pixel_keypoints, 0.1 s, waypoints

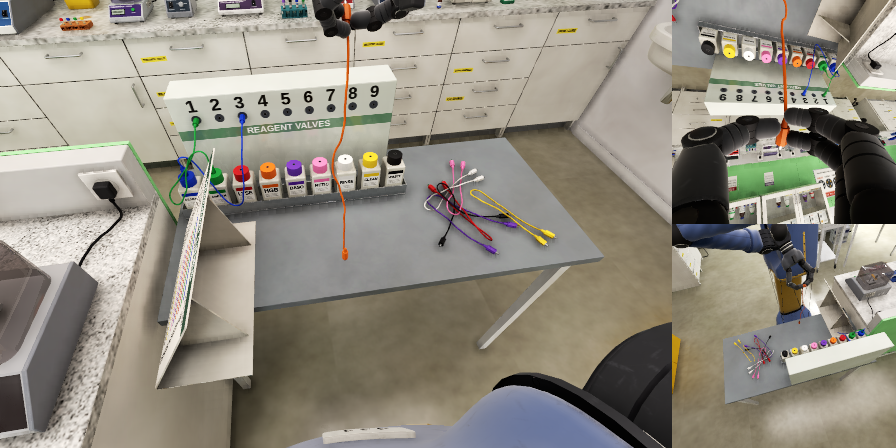R 15 -303 486, -37 11 92, -91 15 -38, 5, tips 0 -15 158, 15 9 160, -15 14 160. Base. Camera 1508, 0 -64 -77

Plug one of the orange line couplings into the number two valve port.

R532117489501203490488201493t500509496i500492496m500491495 B500500500
